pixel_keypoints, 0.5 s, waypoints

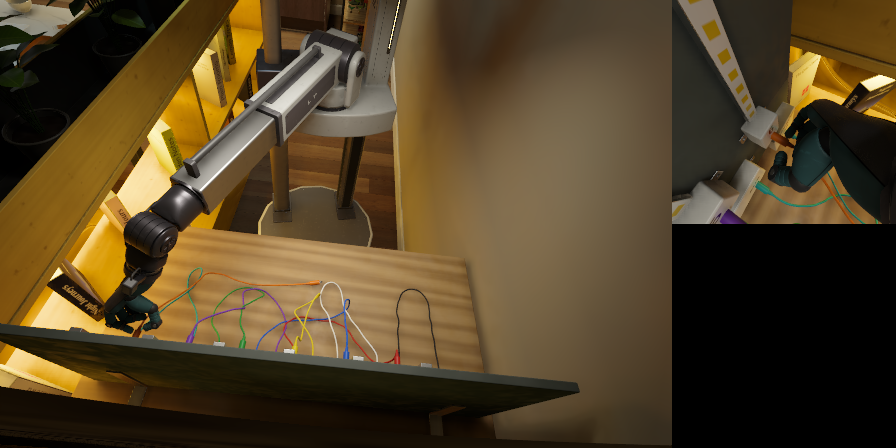R -403 224 693, 22 89 40, -97 18 13, 8, tips 17 29 104, 18 68 105, 6 35 85, -8 31 77, -18 31 68. Base. Camera 899, 9 -58 -81

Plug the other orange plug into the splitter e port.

R316552508355610532346618522t500500501i500499500m500501502r500501501l500501503 B500500500
